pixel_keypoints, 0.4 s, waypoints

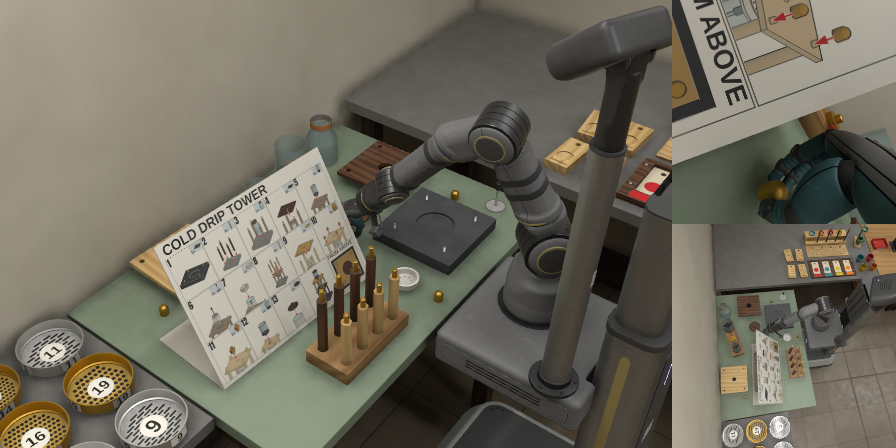R 32 18 1887, 11 60 79, -91 -26 32, 14, tips 13 25 105, 20 52 105, 6 52 105. Base. Camera 1237, -1 -77 -63

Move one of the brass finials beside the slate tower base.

R508467505517518506509515503t500504499i499497499m500499499
